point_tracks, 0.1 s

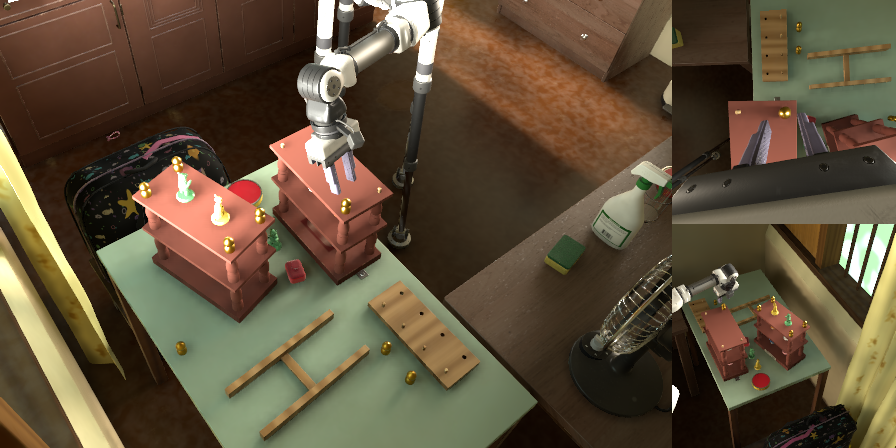R 15 -87 1260, 20 76 62, -64 58 -50, 39. Base. Camera 1276, 5 -61 -79
0: (330.3, 130.6, 1.186)
1: (351.2, 172.8, 1.275)
2: (332.9, 188.3, 1.245)
base: (0.000, 0.000, 0.000)

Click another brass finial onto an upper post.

0: (330.4, 130.7, 1.186)
1: (351.2, 173.0, 1.275)
2: (333.0, 188.4, 1.245)
base: (0.004, 0.004, -0.003)
